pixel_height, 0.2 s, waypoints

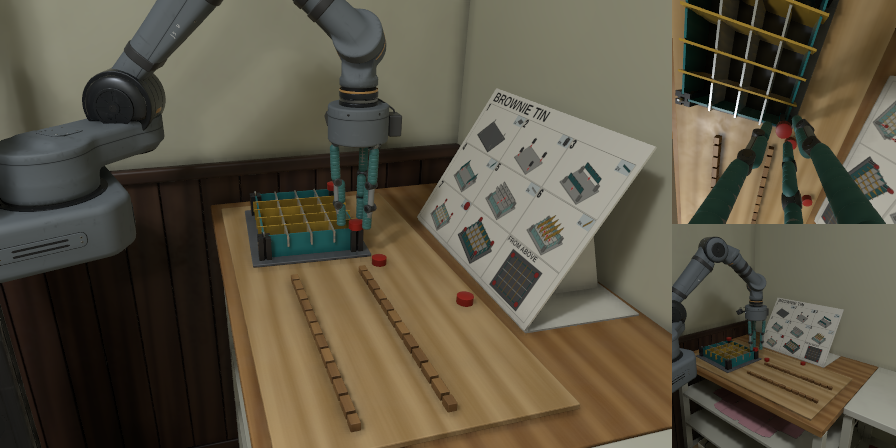R 35 390 907, 0 100 -1, 32 1 95, 38. Base. Camera 470, 0 41 91, 100 0 0

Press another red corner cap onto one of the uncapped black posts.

R355216079500500500501
